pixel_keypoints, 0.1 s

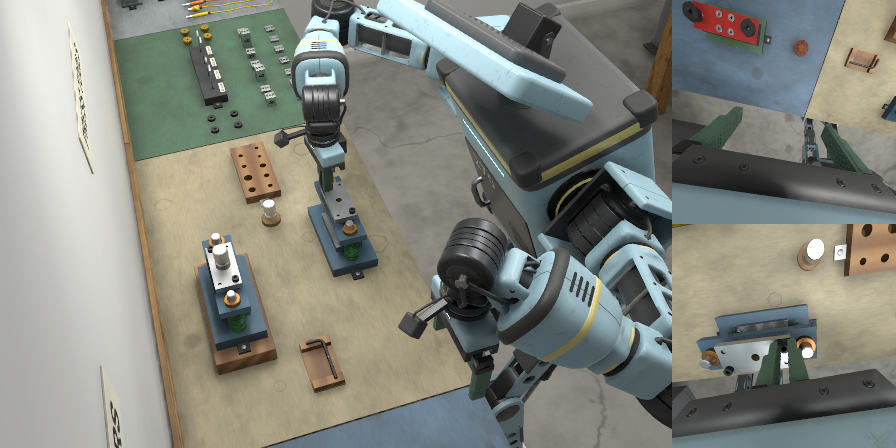R -22 -89 1537, 3 69 72, -38 -66 65, 12. L 170 183 1005, 4 69 72, -30 -68 67, 110. Base. Camera 2060, -4 -69 -72

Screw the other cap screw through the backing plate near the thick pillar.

R487371500489442502490432498 L628615500 B500500500
